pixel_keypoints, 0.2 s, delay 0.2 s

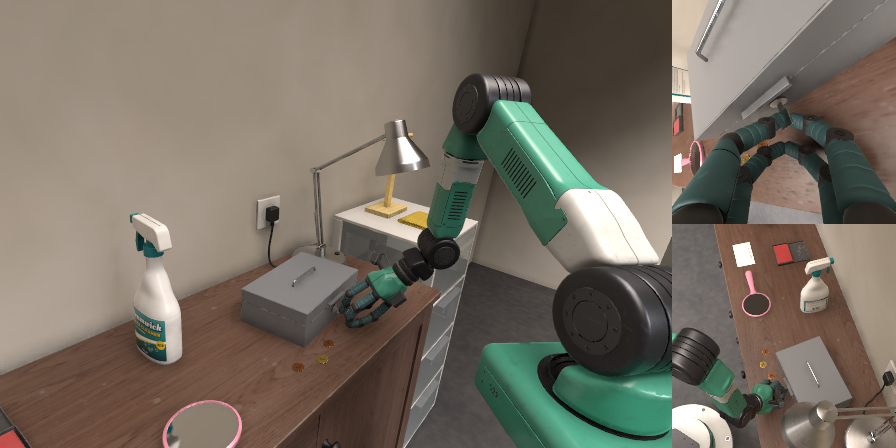R 27 206 903, -75 63 21, 56 43 71, 0, tips 20 -4 146, 18 10 147, -18 5 145, -18 -4 145. Camera 534, 10 -93 -34

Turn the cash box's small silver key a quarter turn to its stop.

R546583482511635505514633508t499524485i500463475m500467477r500532477
